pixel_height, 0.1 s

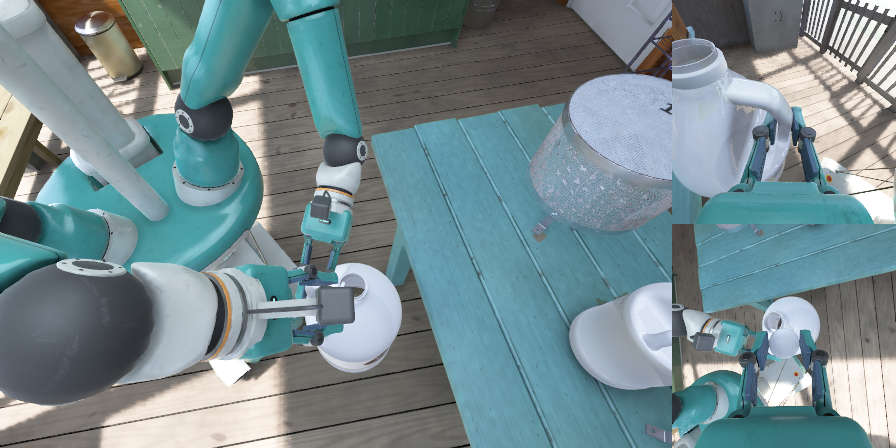R -30 362 101, 51 82 28, 10 26 -96, 40. L -62 490 154, -24 37 -90, -97 -1 26, 17. Camera 741, -4 87 49, 100 5 0

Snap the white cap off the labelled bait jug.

R325300364530511500491 L329268253499494497483
